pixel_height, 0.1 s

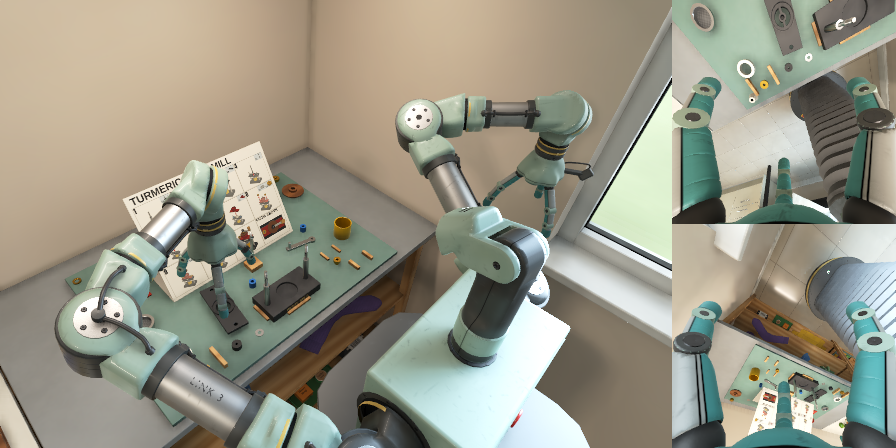R 472 621 781, 0 100 0, -68 0 -73, 142, tips 0 -82 147, 71 41 147, -71 41 147. L -193 701 597, 0 100 0, 68 -1 73, 142, tips 0 82 147, 71 -41 147, -71 -41 147. Base. Camera 986, 4 67 75, 100 -6 0

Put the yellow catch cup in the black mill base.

R522207364500500500500 L218279285 B543540447
